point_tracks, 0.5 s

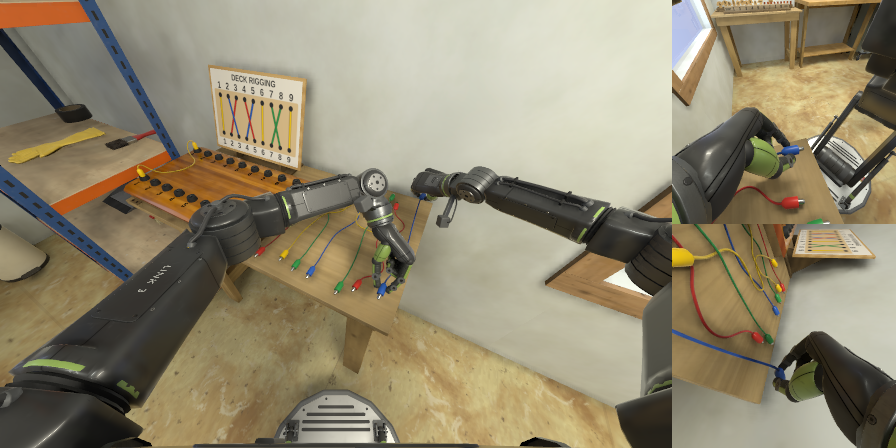R 277 -90 718, 28 19 94, -80 -50 34, 3, tips 15 34 124, 16 60 125, 7 44 66, -10 40 59, -21 40 54. L 108 136 498, -28 93 25, -90 -34 26, 3, tips 16 -33 124, 16 -58 126, 7 -44 65, -10 -41 57, -21 -40 52. Base. Head 0 46. Camera 526, 0 -69 -72
0: (425.2, 181.6, 0.605)
1: (424.9, 196.7, 0.714)
2: (418.2, 193.4, 0.722)
3: (0.015, 0.034, 0.124)
4: (0.016, 0.060, 0.125)
5: (0.007, 0.044, 0.066)
6: (-0.010, 0.040, 0.059)
7: (-0.021, 0.040, 0.054)
10: (402.5, 234.9, 0.467)
11: (378.5, 282.1, 0.501)
12: (388.5, 286.4, 0.495)
13: (0.016, -0.033, 0.124)
14: (0.016, -0.058, 0.126)
15: (0.007, -0.044, 0.065)
16: (-0.010, -0.041, 0.057)
17: (-0.021, -0.040, 0.052)
base: (0.000, 0.000, 0.000)
head: (-0.001, 0.800)

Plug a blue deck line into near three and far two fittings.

0: (414.0, 157.8, 0.571)
1: (408.7, 184.4, 0.678)
2: (404.0, 180.2, 0.686)
3: (0.016, 0.045, 0.121)
4: (0.017, 0.050, 0.122)
5: (0.007, 0.045, 0.062)
6: (-0.010, 0.041, 0.057)
7: (-0.021, 0.041, 0.051)
10: (384.7, 206.1, 0.430)
11: (363.1, 255.2, 0.484)
12: (372.0, 258.3, 0.480)
13: (0.017, -0.045, 0.120)
14: (0.018, -0.047, 0.121)
15: (0.007, -0.045, 0.063)
16: (-0.010, -0.044, 0.056)
17: (-0.022, -0.042, 0.050)
